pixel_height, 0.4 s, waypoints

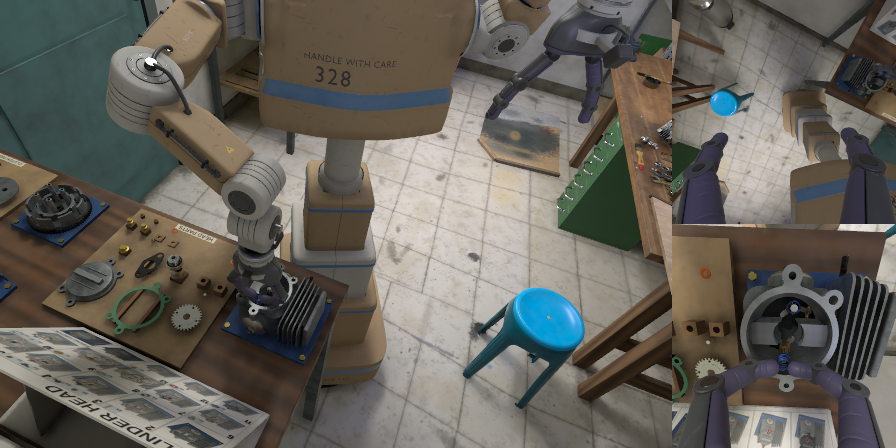R -80 709 425, -2 100 1, 93 2 -37, 9, tips 0 -13 131, 0 12 131. L 341 305 527, 0 100 0, -100 0 -9, 126, tips 0 75 146, 0 -74 147. Base. Camera 790, 8 74 67, 99 -10 0

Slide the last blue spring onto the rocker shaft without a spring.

R258298079500500500491t500502499i500496498 L540112485500500500500 B500500500
